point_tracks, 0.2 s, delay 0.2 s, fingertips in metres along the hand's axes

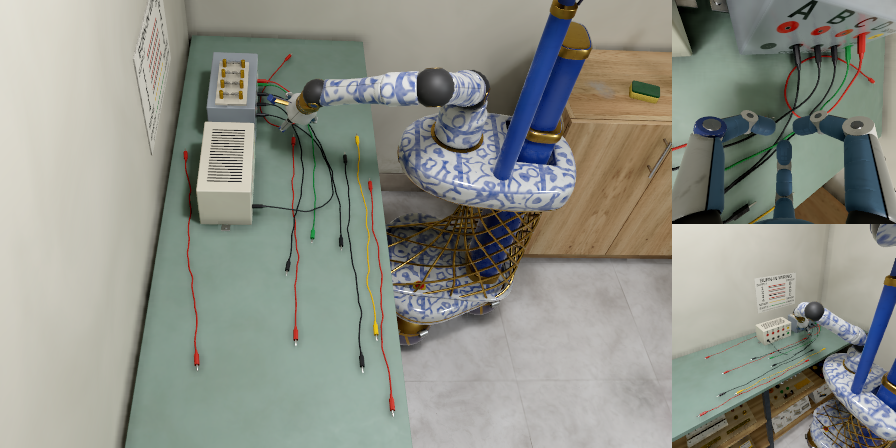R -132 -313 1968, -33 11 94, 61 -73 30, 22, tips 0 -19 133, 17 10 132, -16 10 132. Base. Camera 1397, 7 -65 -76
0: (301.8, 106.4, 1.855)
1: (286.0, 122.5, 1.962)
2: (295.0, 112.7, 1.974)
3 thumb: (0.000, -0.019, 0.133)
4 index: (0.017, 0.010, 0.132)
5 middle: (-0.016, 0.010, 0.132)
base: (0.000, 0.000, 0.000)

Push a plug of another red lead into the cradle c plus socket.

0: (295.7, 119.6, 1.861)
1: (286.5, 134.7, 1.975)
2: (298.2, 127.2, 1.983)
3 thumb: (0.000, -0.019, 0.132)
4 index: (0.016, 0.009, 0.132)
